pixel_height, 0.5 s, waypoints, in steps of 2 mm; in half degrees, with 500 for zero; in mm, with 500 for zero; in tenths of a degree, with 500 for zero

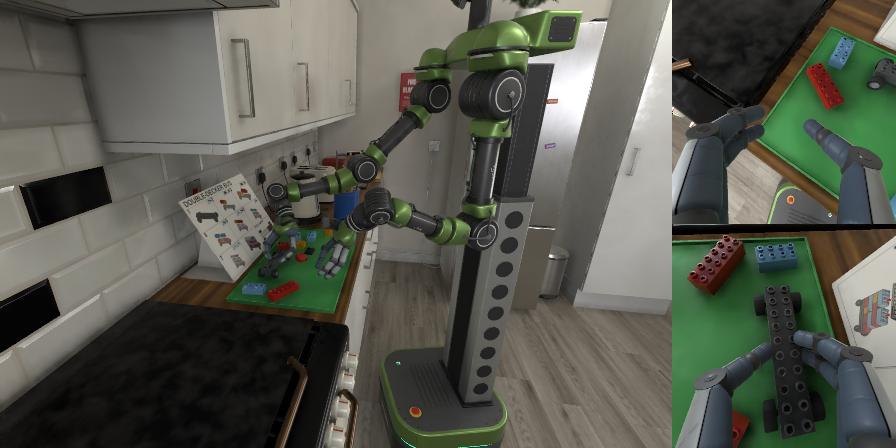R -208 507 1010, -26 76 -60, -96 -12 25, 23, tips 0 -19 143, 12 19 145, -12 23 146. L -40 437 811, -56 78 -26, -32 9 94, 42, tips 0 31 145, 12 -29 147, -12 -29 147. Base. Camera 1460, 0 35 94, 100 0 0

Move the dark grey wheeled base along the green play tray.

R276253485500506500485t500525488i500481493m500475491 L321267512500500500501t500500500i500500500m500500500 B500500500
